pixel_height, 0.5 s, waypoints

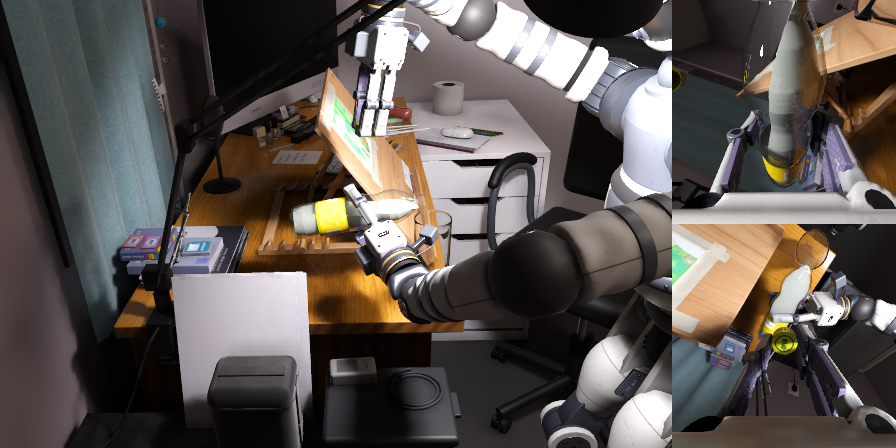R 34 282 897, -18 98 -4, 45 4 -89, 30. L 14 438 912, -38 -24 89, 16 94 31, 54. Camera 608, -2 46 89, 100 5 0

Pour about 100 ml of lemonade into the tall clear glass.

R365120326500500500490 L355202178500500507494
